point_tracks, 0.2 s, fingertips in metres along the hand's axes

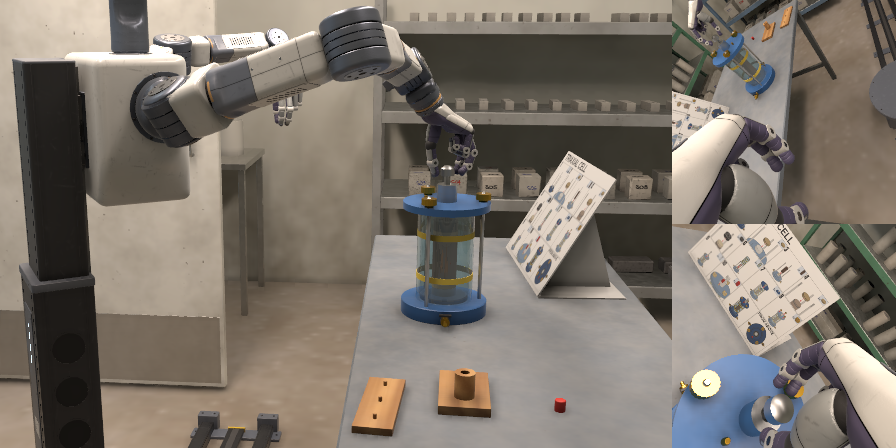R 224 -110 1692, 0 98 22, 90 -9 42, 40, tips 15 19 125, 24 73 125, 6 74 125, -10 41 59, -22 41 53. L -148 -281 2272, -1 97 23, -37 -21 90, 39, tips 15 -20 125, 23 -73 125, 7 -74 125, -10 -40 66, -21 -39 59. Base. Camera 577, 0 -97 -23
0: (448.6, 107.7, 1.665)
1: (434.1, 168.9, 1.679)
2: (459.5, 166.9, 1.704)
3 thumb: (0.015, 0.019, 0.125)
4 index: (0.024, 0.073, 0.125)
5 middle: (0.006, 0.074, 0.125)
6 ring: (-0.010, 0.041, 0.059)
7 little: (-0.022, 0.041, 0.053)
10: (279.4, 73.4, 2.244)
11: (276.5, 117.5, 2.298)
12: (283.3, 119.7, 2.245)
13 thumb: (0.015, -0.020, 0.125)
14 index: (0.023, -0.073, 0.125)
15 middle: (0.007, -0.074, 0.125)
16 ring: (-0.010, -0.040, 0.066)
17 little: (-0.021, -0.039, 0.059)
base: (0.000, 0.000, 0.000)

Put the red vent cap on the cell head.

0: (448.6, 107.7, 1.665)
1: (433.3, 169.0, 1.678)
2: (460.1, 166.9, 1.704)
3 thumb: (0.015, 0.018, 0.124)
4 index: (0.024, 0.076, 0.125)
5 middle: (0.006, 0.076, 0.125)
6 ring: (-0.010, 0.040, 0.062)
7 little: (-0.022, 0.040, 0.055)
10: (279.3, 73.3, 2.245)
11: (276.4, 117.4, 2.299)
12: (283.2, 119.7, 2.245)
14 index: (0.023, -0.074, 0.125)
17 little: (-0.021, -0.039, 0.058)
